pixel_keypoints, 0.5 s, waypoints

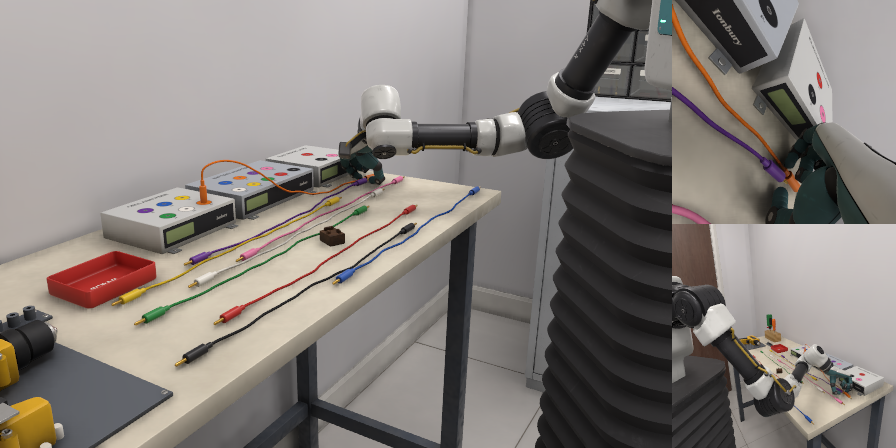R 69 -90 1430, 35 72 60, -69 -23 68, 13, tips 17 27 106, 17 66 108, 6 44 74, -10 40 66, -21 39 59. Base. Camera 390, -1 -94 -33

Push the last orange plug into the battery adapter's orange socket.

R511371501537440499524435503t500500500i500500499m500500500r500500500l500500500 B500500500
